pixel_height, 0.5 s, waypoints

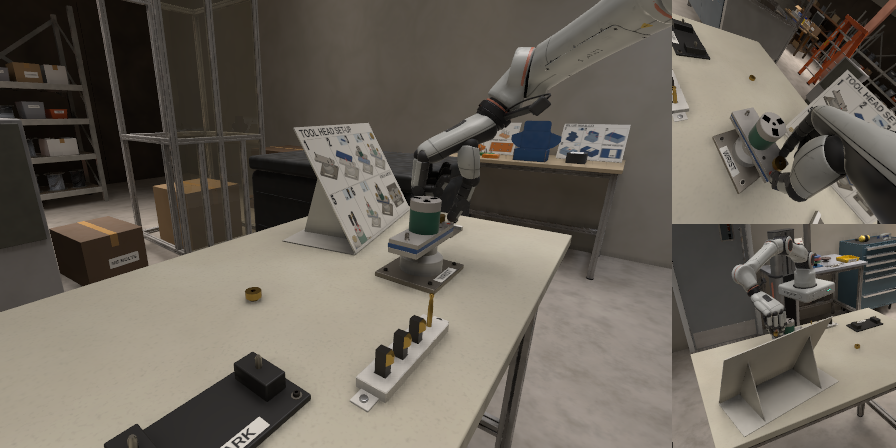R 205 189 685, -2 100 1, -99 -2 16, 15, tips 21 39 176, 22 89 178, 9 62 106, -14 57 94, -31 56 84. Base. Camera 296, 0 30 95, 100 0 0

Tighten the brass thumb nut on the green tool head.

R438211107500500500485t503530491i505470488m500500494r500500495l501501495 B500500500
